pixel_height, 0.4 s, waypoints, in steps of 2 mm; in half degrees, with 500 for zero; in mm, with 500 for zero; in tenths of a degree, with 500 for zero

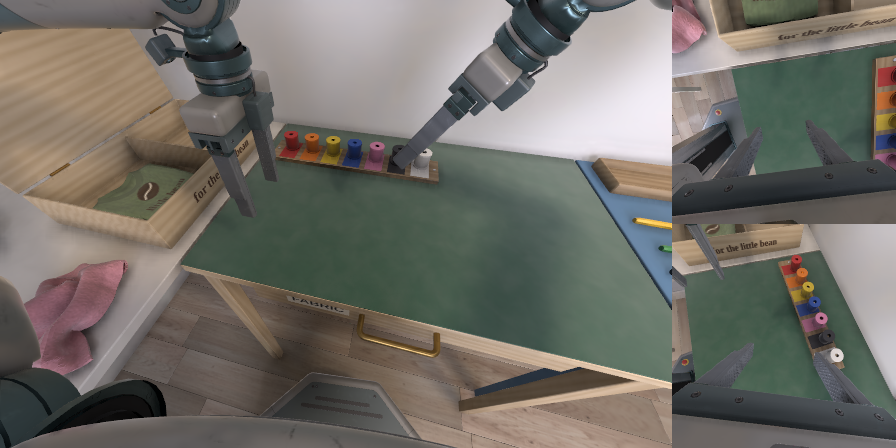R 146 232 384, -36 88 30, 63 0 78, 111. L -130 281 315, 0 100 0, 24 0 97, 80. Base. Camera 1193, 0 76 65, 100 0 0

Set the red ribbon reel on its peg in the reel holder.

done
